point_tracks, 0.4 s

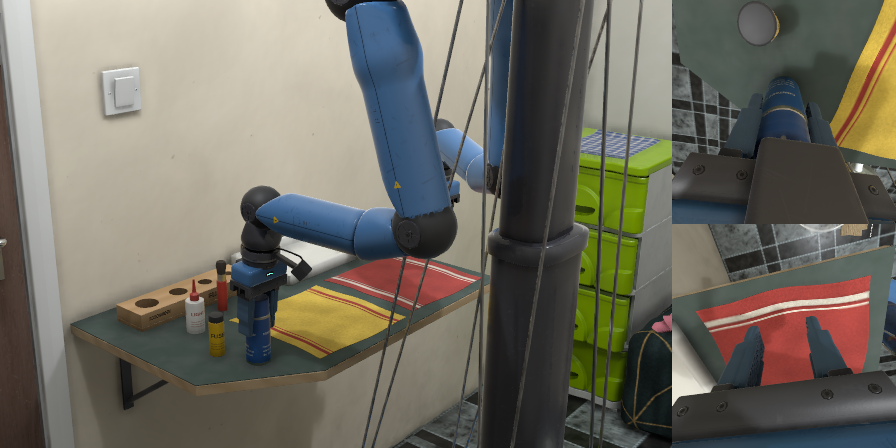R 227 16 2044, -1 95 31, 73 22 -65, 46. L -142 179 1602, -8 93 37, 65 -23 72, 44. Base. Camera 1547, 0 -95 -31
0: (436.3, 179.3, 2.007)
1: (422.7, 226.7, 2.065)
2: (445.7, 233.0, 2.023)
10: (258.8, 261.6, 1.558)
11: (268.4, 317.0, 1.625)
12: (242.7, 328.1, 1.579)
base: (0.000, 0.000, 0.000)

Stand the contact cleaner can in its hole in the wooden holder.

0: (436.4, 179.2, 2.006)
1: (422.8, 226.6, 2.065)
2: (445.8, 232.9, 2.023)
10: (256.4, 219.7, 1.535)
11: (264.7, 278.5, 1.598)
12: (243.0, 286.9, 1.560)
